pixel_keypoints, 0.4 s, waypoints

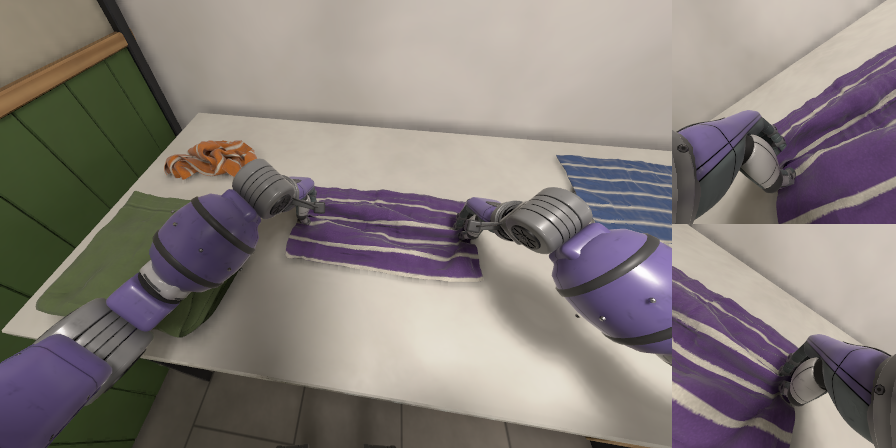R 275 26 569, -5 59 80, 15 -79 59, 0, tips 14 49 120, 22 57 125, 4 58 124, -13 52 122. L -65 -21 607, 6 59 81, -15 81 -57, 26, tips 16 -31 123, 20 -72 125, 4 -73 124, -13 -74 122. Base. Head 0 52. Camera 1279, 0 -62 -79

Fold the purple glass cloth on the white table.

R651463504624523503623512503t507529482i497477489m501488495r500500500 L462431503468501497473473506t499508502i501500500m500500501r500503500 E500501
